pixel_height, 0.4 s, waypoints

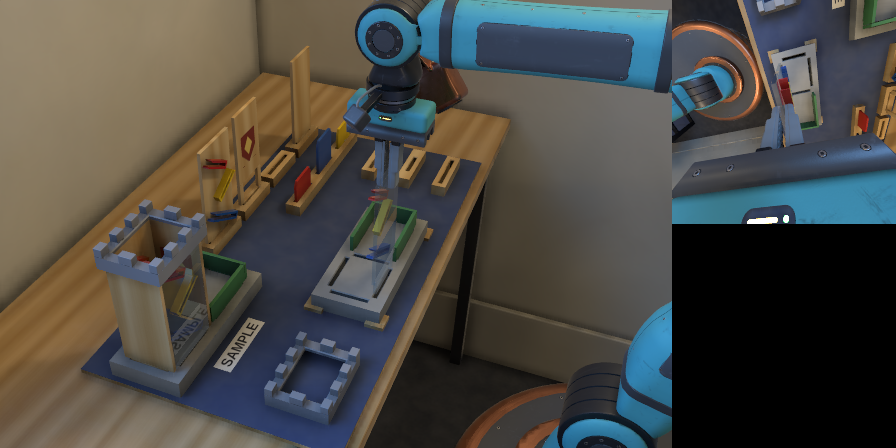R 76 609 925, 0 100 0, -93 0 38, 5. Camera 842, 0 60 80, 100 0 0

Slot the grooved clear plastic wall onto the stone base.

R387183222500500500495
